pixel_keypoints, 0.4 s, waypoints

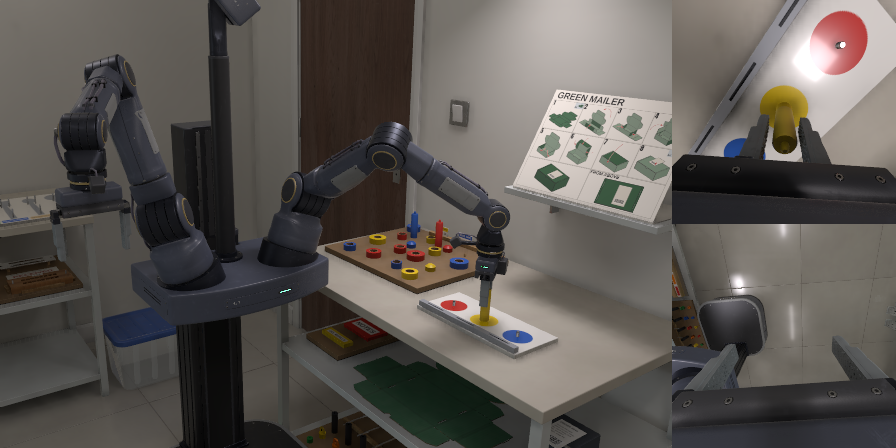R -461 46 1277, -1 95 30, -81 17 -56, 110. L 381 190 1704, -2 95 30, 38 -28 88, 34. Base. Camera 754, 1 -96 -30

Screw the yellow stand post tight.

R253444500293525500224544500 L651544500649605497645615503 B500500500
